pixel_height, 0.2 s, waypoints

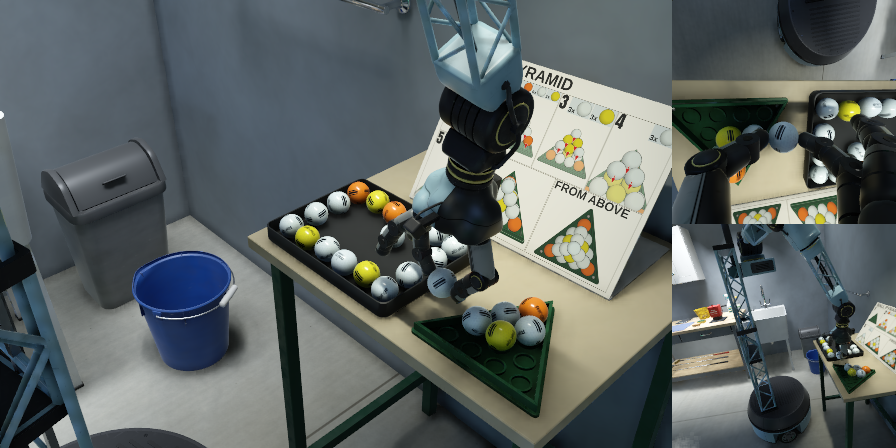R 134 637 807, -11 99 13, -61 -17 77, 37, tips 0 -32 176, 30 95 176, 0 28 177, -30 95 176. Camera 736, -2 56 83, 100 3 0

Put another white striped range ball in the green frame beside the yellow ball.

R463292096498500499485t500508498i500500500m500489497r500500500
